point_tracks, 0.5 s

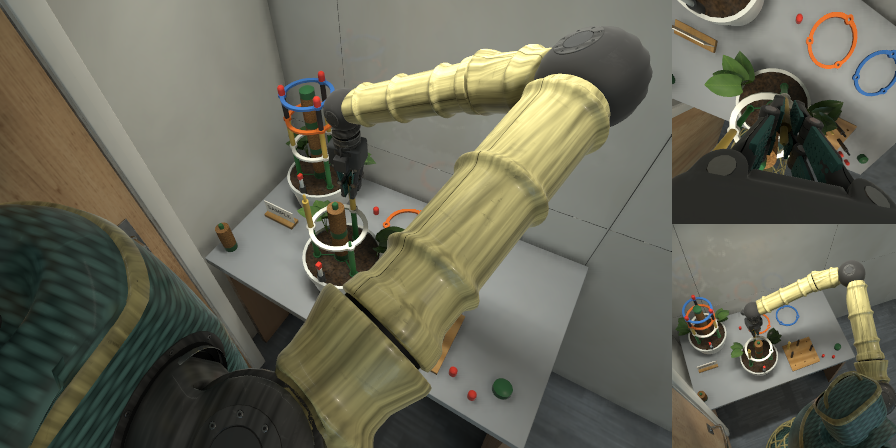R 38 -94 1038, 9 63 77, 91 26 -33, 11. Base. Camera 1051, -10 -63 -77
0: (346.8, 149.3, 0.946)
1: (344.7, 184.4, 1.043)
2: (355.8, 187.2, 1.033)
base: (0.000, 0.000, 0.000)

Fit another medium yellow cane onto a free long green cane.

0: (346.9, 149.7, 0.947)
1: (340.9, 183.9, 1.047)
2: (359.7, 188.6, 1.030)
